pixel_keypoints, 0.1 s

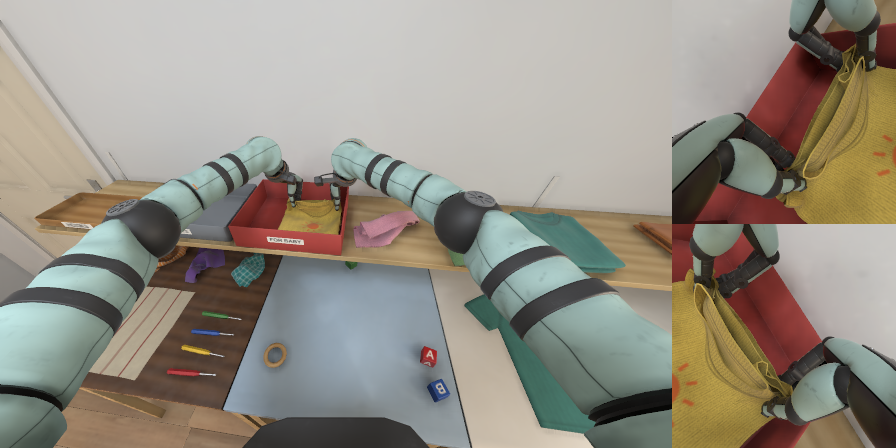R 0 -60 692, -1 82 57, -20 -56 80, 1, tips 12 27 106, 18 41 105, 3 40 106. L -126 -70 702, -2 82 57, -41 52 -75, 1, tips 13 -28 106, 18 -42 105, 2 -41 105. Base. Head 0 40. Camera 793, 0 -76 -65

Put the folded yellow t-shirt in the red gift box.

R499419520500474526499471515t504534484i497480490m502489494 L457415521459470526461467516t503465483i497520489m503509495 B500500500 E500500
